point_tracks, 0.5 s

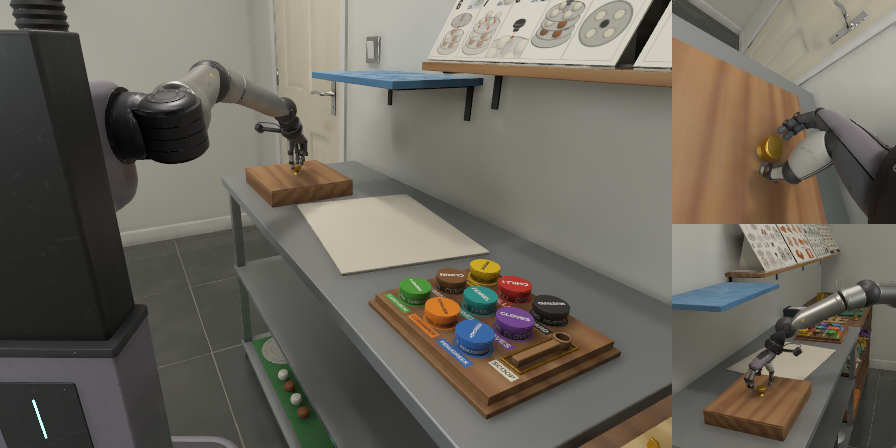R -125 -190 1340, 2 93 38, 29 -37 88, 46, tips 13 10 104, 20 68 105, 6 69 105, -8 34 55. Base. Camera 416, 0 -92 -38
0: (293.3, 123.8, 1.295)
1: (291.3, 165.0, 1.311)
2: (299.1, 160.0, 1.369)
3: (0.013, 0.010, 0.104)
4: (0.020, 0.068, 0.105)
5: (0.006, 0.069, 0.105)
6: (-0.008, 0.034, 0.055)
base: (0.000, 0.000, 0.000)

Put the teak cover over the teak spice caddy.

0: (292.1, 130.2, 1.300)
1: (291.6, 171.2, 1.317)
2: (299.4, 165.6, 1.375)
5: (0.005, 0.068, 0.105)
6: (-0.008, 0.034, 0.054)
